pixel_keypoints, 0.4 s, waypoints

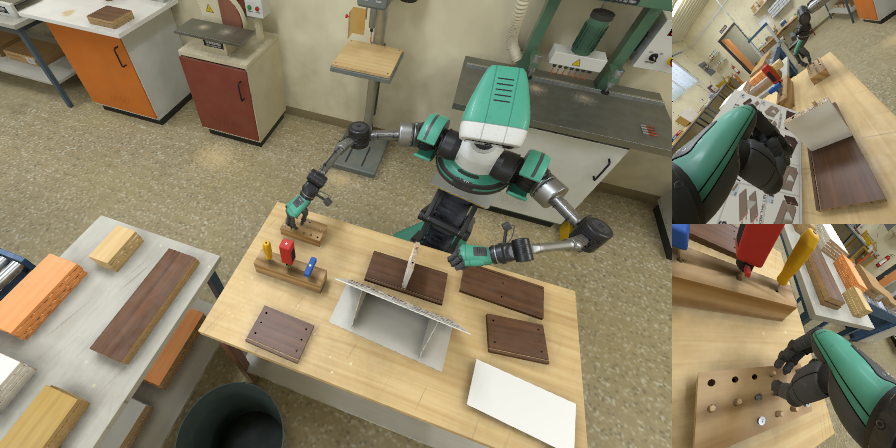R -154 1 1402, -3 60 80, -82 44 -36, 16, tips 15 31 125, 24 62 126, 7 62 125, -10 40 66, -21 39 59. L 403 134 1169, -33 52 79, 93 33 17, 0, tips 21 -44 80, 18 -48 125, 6 -44 74, -10 -41 66, -22 -39 60. Base. Camera 1209, 3 -60 -80

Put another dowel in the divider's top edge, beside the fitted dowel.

R459479513464504510458508514t500501500i500500500m500500500r500500500l499500500 L638532500t500500500i499500500m500500500r500500500l500500501 B500500500
